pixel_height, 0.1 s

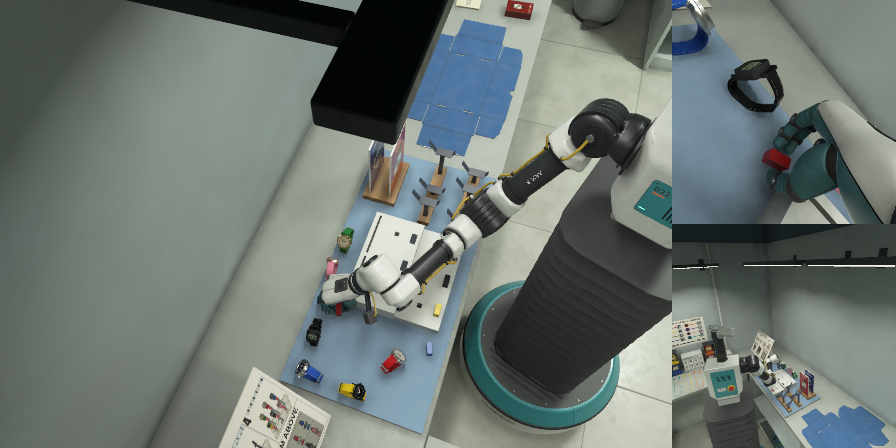R -85 1363 522, 0 100 0, -100 0 6, 26, tips 15 26 124, 24 67 126, 6 67 125, -10 40 66, -21 39 59. Base. Camera 1397, -6 87 49, 100 7 0

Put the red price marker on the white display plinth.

R338307034500500500490t500504500i500493500m500496500r500500500l500500500
